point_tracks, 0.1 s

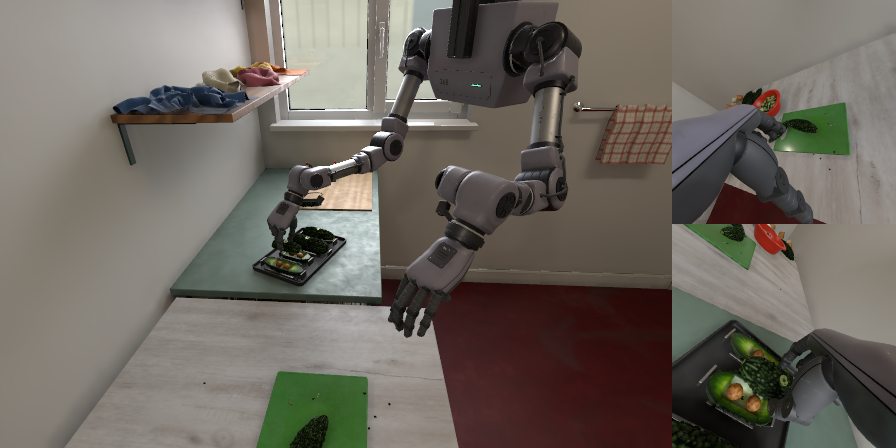R -168 63 1153, -9 84 54, -52 42 -74, 25, tips 15 20 124, 23 75 125, 5 45 63, -12 42 56, -28 40 51. L 155 150 630, 3 88 47, 86 -26 44, 96, tips 15 12 123, 26 -105 124, 5 -106 125, -16 -106 122, -40 -102 103. Base. Camera 674, -3 -88 -47
0: (284.3, 210.9, 1.088)
1: (288.1, 239.1, 1.170)
2: (279.4, 245.4, 1.136)
3: (0.015, 0.020, 0.124)
4: (0.023, 0.075, 0.125)
5: (0.005, 0.045, 0.063)
6: (-0.012, 0.042, 0.056)
7: (-0.028, 0.040, 0.051)
10: (427.9, 250.4, 0.573)
11: (444.6, 295.5, 0.655)
12: (395.9, 319.2, 0.604)
13: (0.015, 0.012, 0.123)
14: (0.026, -0.105, 0.124)
15: (0.005, -0.106, 0.125)
16: (-0.016, -0.106, 0.122)
17: (-0.040, -0.102, 0.103)
base: (0.000, 0.000, 0.000)

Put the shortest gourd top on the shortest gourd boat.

0: (287.9, 211.6, 1.095)
1: (289.9, 240.6, 1.170)
2: (284.3, 244.8, 1.148)
3: (0.017, 0.031, 0.122)
4: (0.022, 0.064, 0.123)
7: (-0.027, 0.040, 0.051)
10: (428.0, 250.4, 0.573)
11: (444.7, 295.5, 0.655)
12: (396.0, 319.2, 0.604)
